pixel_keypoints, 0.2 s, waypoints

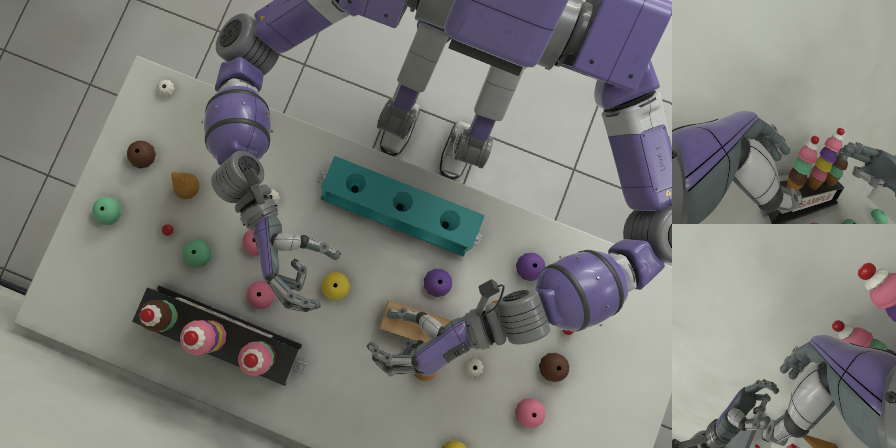R -23 88 1186, 93 37 -5, -37 92 -12, 70, tips 15 5 125, 24 89 125, 6 89 125, -10 40 67. L 81 178 1201, -80 -23 56, 46 -83 32, 48, tips 15 -15 124, 24 -79 125, 6 -78 125, -10 -40 66. Base. Camera 2256, 0 -13 -99

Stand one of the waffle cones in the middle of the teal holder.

R417538500495543500476616500t500500500i500500500m500500500r500500500 L611704497561646508542694508t500499500i500500500m500500500r500500499 B500500500
